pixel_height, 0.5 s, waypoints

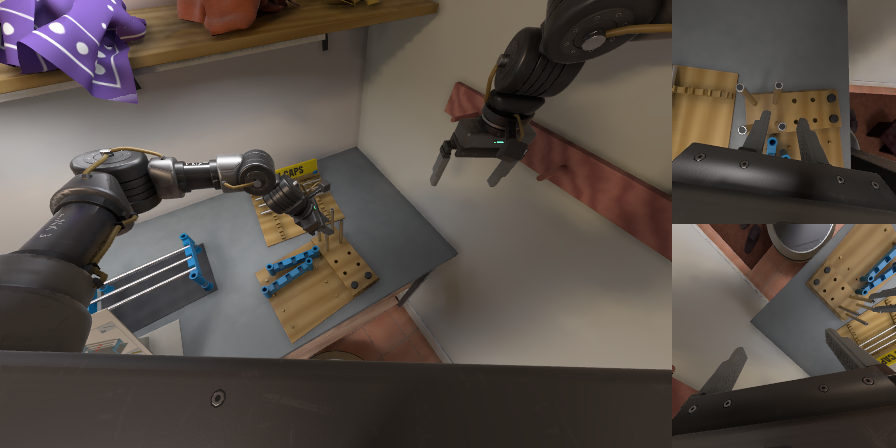R 265 335 345, 0 100 0, -100 0 2, 110. L -28 586 401, 47 87 16, 32 0 -95, 37. Base. Head 1 54. Camera 775, 0 82 57, 100 0 0

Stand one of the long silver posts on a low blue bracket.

R463178440 L327231153500500500500
